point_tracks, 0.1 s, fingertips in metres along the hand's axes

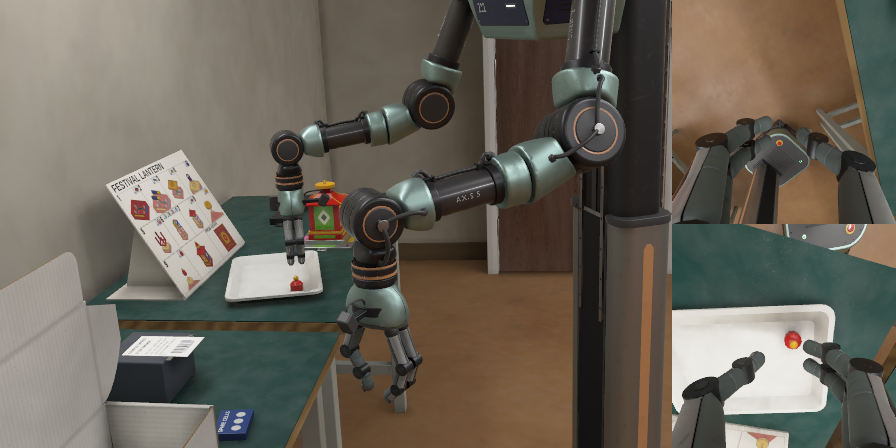R -88 65 1695, 7 96 26, 8 25 -96, 41, tips 0 -30 145, 12 29 146, -12 29 147. L 61 218 1055, 7 96 26, -80 -10 60, 26, tips 0 22 146, 12 -20 146, -12 -20 146. Base. Camera 583, -7 -96 -26
0: (289.9, 199.3, 1.664)
1: (294.2, 248.5, 1.725)
2: (295.0, 256.6, 1.666)
3 thumb: (0.000, -0.030, 0.145)
4 index: (0.012, 0.029, 0.146)
5 middle: (-0.012, 0.029, 0.147)
10: (375.1, 300.2, 1.024)
11: (366.2, 379.0, 1.069)
12: (394.0, 386.6, 1.042)
13 thumb: (0.000, 0.022, 0.146)
14 index: (0.012, -0.020, 0.146)
15 middle: (-0.012, -0.020, 0.146)
base: (0.000, 0.000, 0.000)

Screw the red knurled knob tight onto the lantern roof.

0: (289.2, 205.0, 1.656)
1: (293.1, 254.3, 1.717)
2: (294.8, 262.6, 1.658)
5 middle: (-0.012, 0.029, 0.146)
10: (375.1, 300.0, 1.024)
11: (366.0, 378.8, 1.069)
12: (394.1, 386.4, 1.042)
14 index: (0.012, -0.021, 0.147)
15 middle: (-0.012, -0.021, 0.147)
